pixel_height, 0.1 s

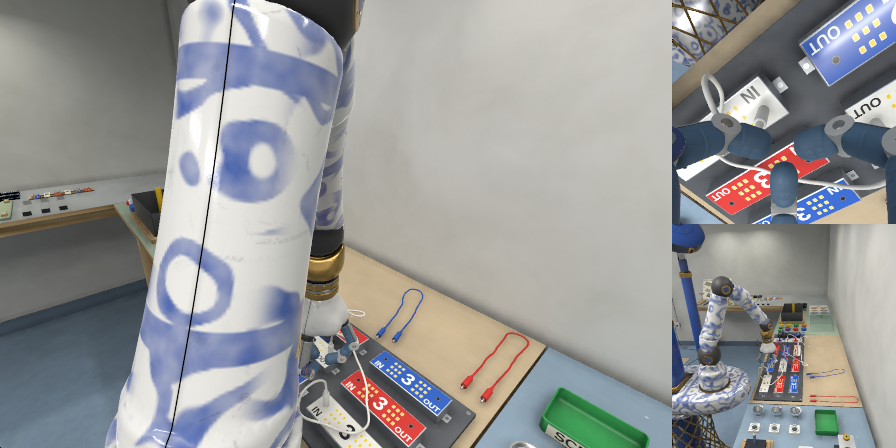R -22 434 429, 0 100 0, 44 0 90, 17, tips 0 -17 131, 14 8 131, -14 8 131. Base. Camera 538, 1 37 93, 100 -1 0

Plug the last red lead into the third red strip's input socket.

R316347131500500500505t500498501i502501501m497501502 B500500500
